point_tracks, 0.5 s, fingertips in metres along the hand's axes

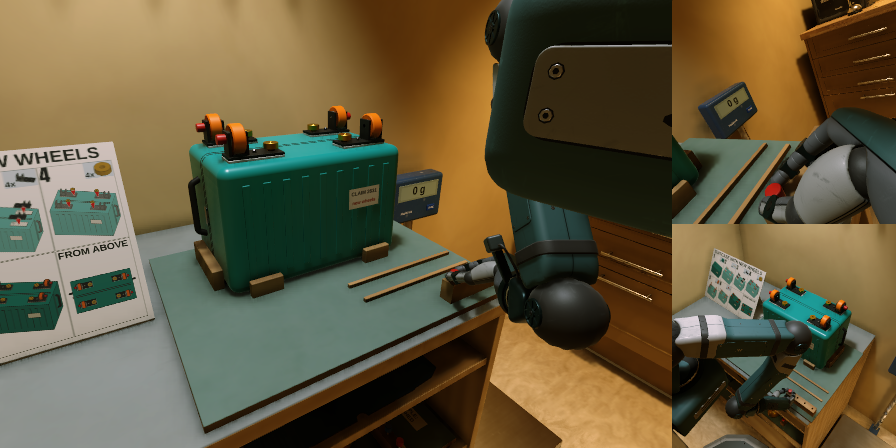R 206 83 638, -59 15 79, 75 -26 61, 3, tips 15 34 124, 16 60 125, 6 44 68. Base. Camera 399, 1 -91 -41
0: (527.2, 268.1, 0.543)
1: (453.0, 274.6, 0.631)
2: (460.5, 270.0, 0.645)
3 thumb: (0.015, 0.034, 0.124)
4 index: (0.016, 0.060, 0.125)
5 middle: (0.006, 0.044, 0.068)
base: (0.000, 0.000, 0.000)

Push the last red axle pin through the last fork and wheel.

0: (532.3, 240.7, 0.529)
1: (455.8, 250.8, 0.618)
2: (462.4, 247.5, 0.630)
3 thumb: (0.016, 0.043, 0.121)
4 index: (0.017, 0.051, 0.122)
5 middle: (0.006, 0.044, 0.064)
base: (0.000, 0.000, -0.001)
